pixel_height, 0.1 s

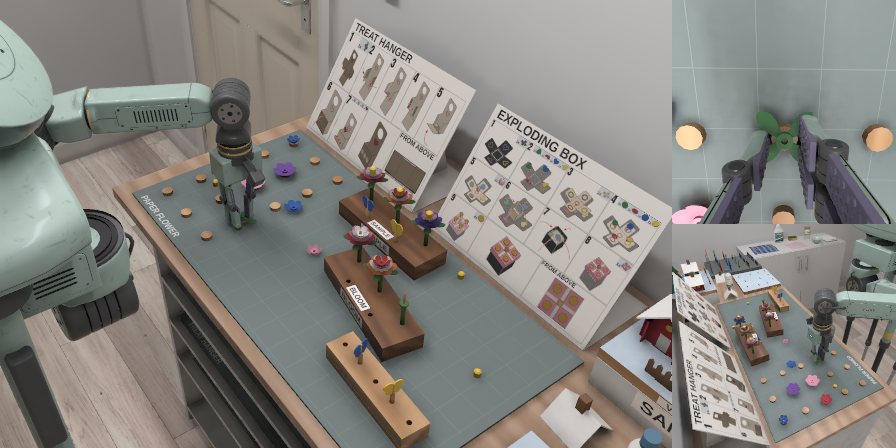R -177 922 1119, 0 100 0, -81 0 -59, 23. Base. Camera 955, 1 65 76, 100 -1 0

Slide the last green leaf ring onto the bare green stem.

R240212031500501500486 B500500500
